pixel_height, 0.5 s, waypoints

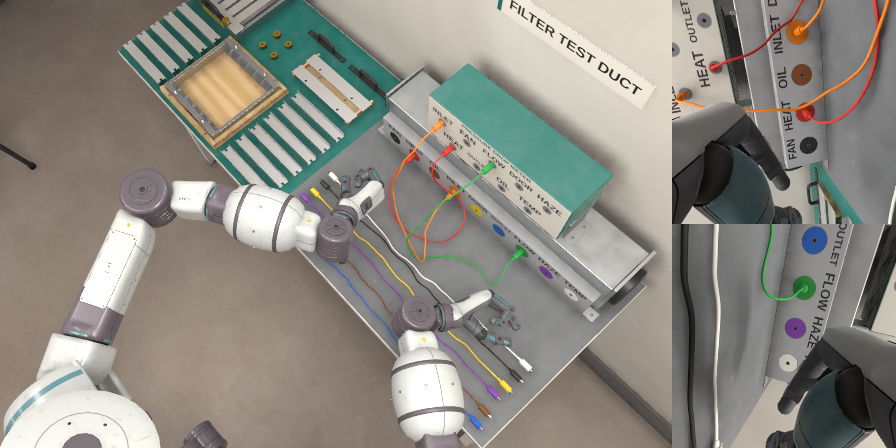R 242 1397 315, 76 42 -50, 54 3 84, 10, tips 21 36 153, 24 80 155, 9 54 93. L -110 1341 717, -32 46 83, -93 3 -38, 10, tips 21 -37 153, 23 -79 155, 8 -55 93. Base. Camera 1479, -11 91 40, 99 12 0

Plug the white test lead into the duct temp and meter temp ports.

R514347051515534498499t500500500i500501500m500500500 L342179051500464494499t500501500i500500500m500500500 B500500500
